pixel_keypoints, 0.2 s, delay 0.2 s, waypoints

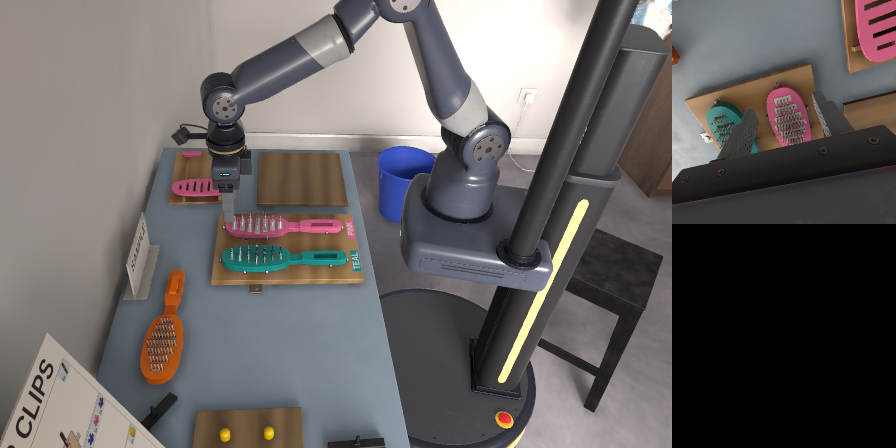R -207 -40 1044, -7 77 63, -11 -64 76, 66. Base. Camera 717, 8 -77 -63

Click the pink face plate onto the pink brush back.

R367352566370446564374411560 B500499500
